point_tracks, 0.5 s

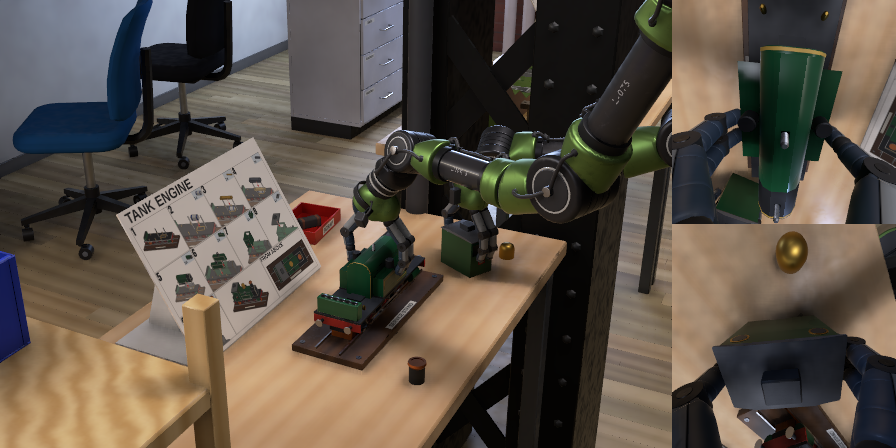R 268 41 1924, 2 91 42, 56 34 -75, 91, tips 0 -55 145, 12 54 147, -12 53 146. L 76 66 1748, 3 91 42, -88 -18 44, 85, tips 0 51 145, 12 -51 146, -12 -51 146. Base. Camera 1756, -2 -91 -42
0: (468.4, 189.1, 1.873)
1: (448.2, 233.6, 1.966)
2: (484.5, 253.1, 1.882)
3: (0.000, -0.055, 0.145)
4: (0.012, 0.054, 0.147)
5: (-0.012, 0.053, 0.146)
10: (375.2, 199.5, 1.697)
11: (350.7, 253.1, 1.771)
12: (401.4, 264.3, 1.725)
13: (0.000, 0.051, 0.145)
14: (0.012, -0.051, 0.146)
15: (-0.012, -0.051, 0.146)
base: (0.000, 0.000, 0.000)

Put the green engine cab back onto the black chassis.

0: (468.3, 189.1, 1.873)
1: (451.6, 235.4, 1.958)
2: (480.9, 251.1, 1.890)
3: (0.000, -0.033, 0.145)
4: (0.012, 0.037, 0.147)
5: (-0.012, 0.036, 0.147)
10: (374.8, 197.2, 1.695)
11: (346.9, 250.2, 1.772)
12: (404.7, 262.9, 1.719)
13: (0.000, 0.059, 0.145)
14: (0.012, -0.058, 0.146)
15: (-0.012, -0.058, 0.146)
